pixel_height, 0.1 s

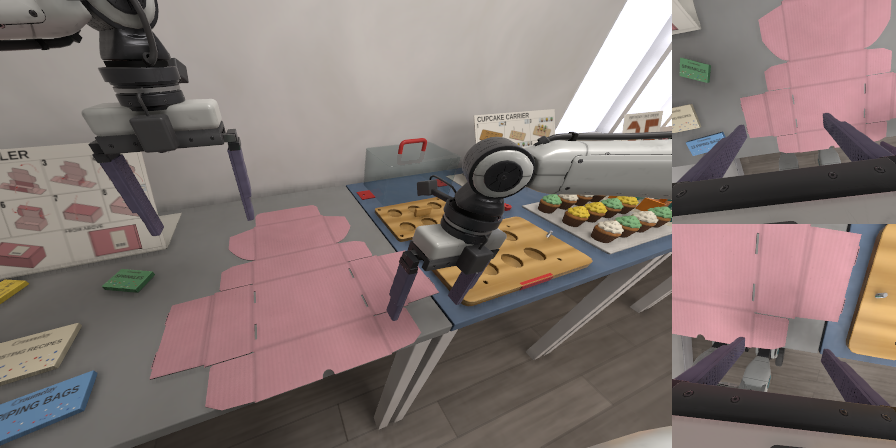R 166 363 244, -10 99 -5, 95 11 30, 128. L -214 209 297, 0 100 0, 96 0 29, 128. Base. Camera 439, 0 60 80, 100 0 0

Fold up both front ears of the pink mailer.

R429302076502499495500 L203217230 B500500500
